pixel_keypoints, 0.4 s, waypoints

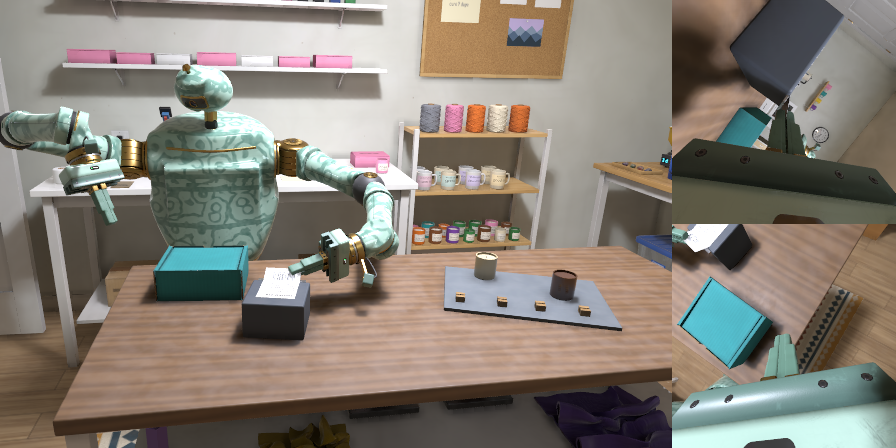R -476 -11 1094, 39 92 -1, -61 25 -75, 0. L -87 99 1102, -88 31 -35, 0 -75 -67, 0. Base. Camera 528, 2 -95 -31

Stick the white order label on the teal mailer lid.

R253413500280488502269492498 L505500486455520483456533488 B500500500
